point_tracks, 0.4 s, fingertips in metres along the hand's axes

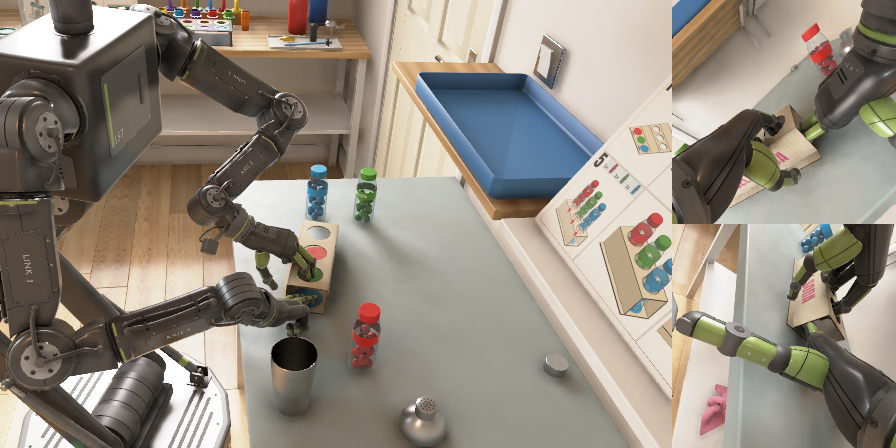R -92 233 1183, 19 86 47, 39 -50 77, 96, tips 123 4 33, 28 153 82, 4 162 89, -10 38 59, -27 36 54. L -92 115 1243, 24 81 53, -97 15 21, 52, tips 15 -13 124, 23 -81 126, 6 -80 125, -10 -41 65, -22 -39 59. Base. Camera 1610, 9 -82 -57
0: (271.4, 294.6, 1.127)
1: (272.1, 366.8, 1.138)
2: (299.6, 326.6, 1.228)
3 thumb: (0.123, 0.004, 0.033)
4 index: (0.028, 0.153, 0.082)
5 middle: (0.004, 0.162, 0.089)
6 ring: (-0.010, 0.038, 0.059)
7 little: (-0.027, 0.036, 0.054)
10: (270.7, 232.5, 1.179)
11: (271.4, 283.4, 1.250)
12: (305.9, 278.5, 1.235)
13 thumb: (0.015, -0.013, 0.124)
14 index: (0.023, -0.081, 0.126)
15 middle: (0.006, -0.080, 0.125)
16 ring: (-0.010, -0.041, 0.065)
17 little: (-0.022, -0.039, 0.059)
base: (0.000, 0.000, 0.000)

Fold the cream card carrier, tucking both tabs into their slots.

0: (270.8, 298.2, 1.139)
1: (269.0, 371.3, 1.139)
2: (296.2, 334.8, 1.235)
3 thumb: (0.122, 0.004, 0.033)
4 index: (0.036, 0.144, 0.095)
5 middle: (0.006, 0.152, 0.103)
10: (273.0, 232.6, 1.179)
11: (273.4, 283.4, 1.250)
12: (308.1, 278.6, 1.235)
14 index: (0.023, -0.081, 0.125)
15 middle: (0.006, -0.081, 0.125)
16 ring: (-0.010, -0.040, 0.066)
17 little: (-0.021, -0.039, 0.060)
